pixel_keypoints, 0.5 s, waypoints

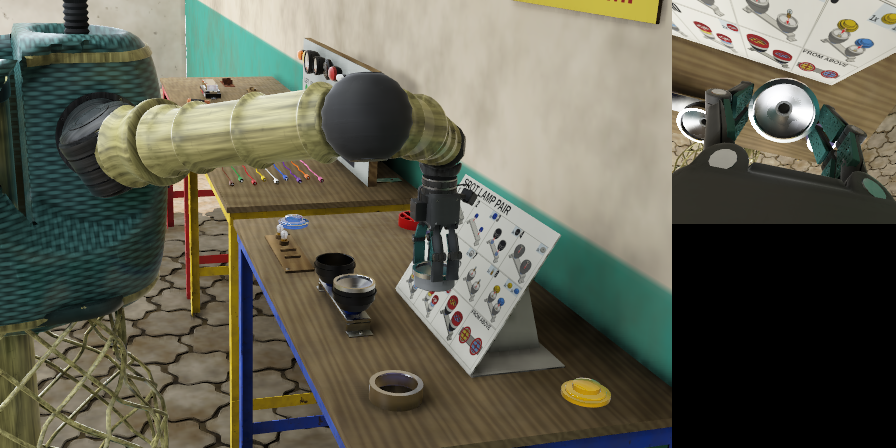R 184 78 1639, -2 95 31, 26 30 -92, 82. Base. Camera 751, 3 -95 -31

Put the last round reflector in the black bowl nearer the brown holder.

R534439595525512590539535598 B500500500
